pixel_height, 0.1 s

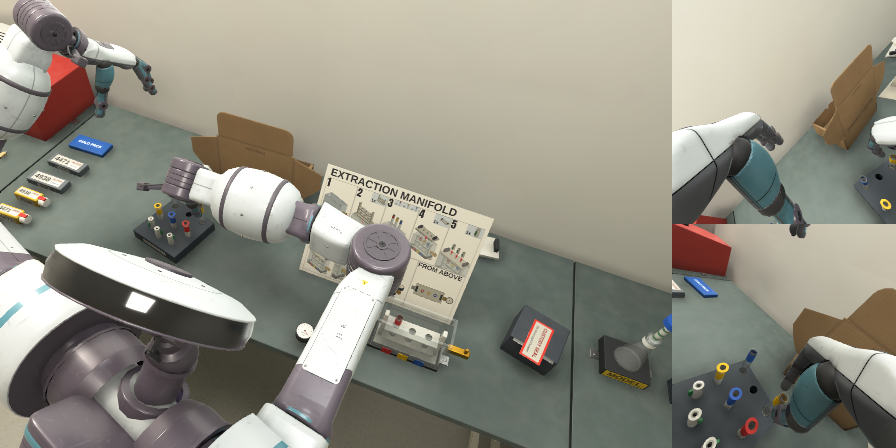R -256 958 852, 0 100 5, 5 -5 100, 14, tips 22 34 154, 23 82 155, 8 54 93. L -436 742 986, 0 100 0, -62 0 -79, 119, tips 21 14 152, 30 -130 154, 6 -130 154. Camera 1063, 8 76 65, 99 -11 0

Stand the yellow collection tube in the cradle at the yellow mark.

R199203105500500500492t500505500i501496500m500500500 L125098321
